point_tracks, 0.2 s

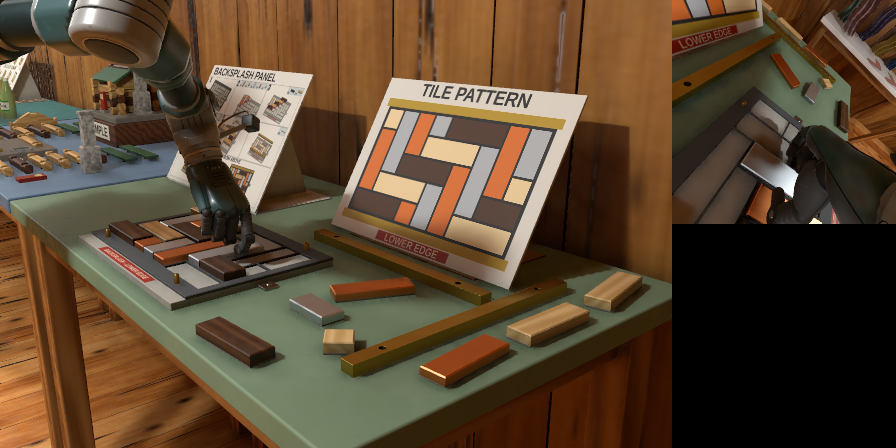R -171 37 1100, -10 90 43, 61 40 -69, 30, tips 16 14 107, 17 75 108, 7 45 63, -10 42 56, -22 41 51. Base. Camera 1232, -2 -96 -29
0: (229.3, 176.3, 1.048)
1: (218.8, 240.0, 1.117)
2: (234.8, 253.5, 1.082)
3: (0.016, 0.014, 0.107)
4: (0.017, 0.075, 0.108)
5: (0.007, 0.045, 0.063)
6: (-0.010, 0.042, 0.056)
7: (-0.022, 0.041, 0.051)
base: (0.000, 0.000, 0.000)

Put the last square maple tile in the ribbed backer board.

0: (234.6, 157.7, 1.022)
1: (222.3, 225.9, 1.086)
2: (241.0, 237.6, 1.055)
3: (0.016, 0.016, 0.106)
4: (0.016, 0.076, 0.107)
5: (0.007, 0.044, 0.068)
6: (-0.010, 0.040, 0.062)
7: (-0.022, 0.039, 0.056)
